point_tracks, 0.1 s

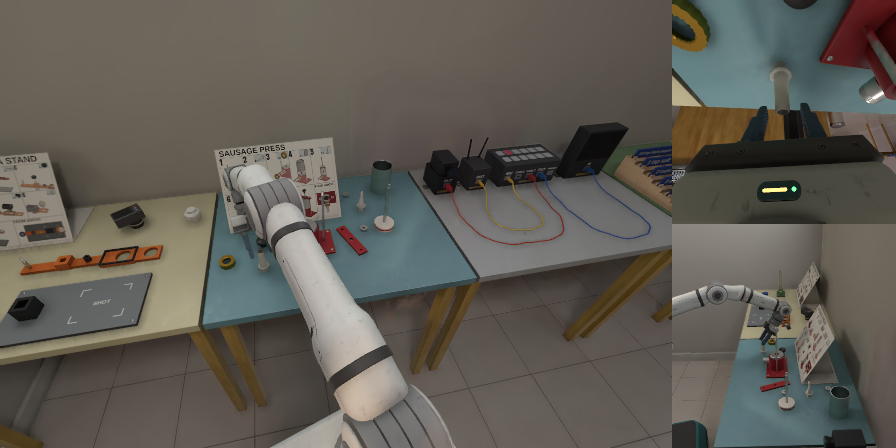R -224 81 930, 26 95 16, 90 -30 32, 46. Base. Camera 775, 0 -74 -67
0: (247.9, 211.6, 0.910)
1: (249.0, 253.9, 0.919)
2: (270.8, 246.7, 0.940)
base: (0.000, 0.000, 0.000)

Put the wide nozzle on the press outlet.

0: (249.2, 218.3, 0.927)
1: (250.2, 259.7, 0.936)
2: (271.6, 252.5, 0.958)
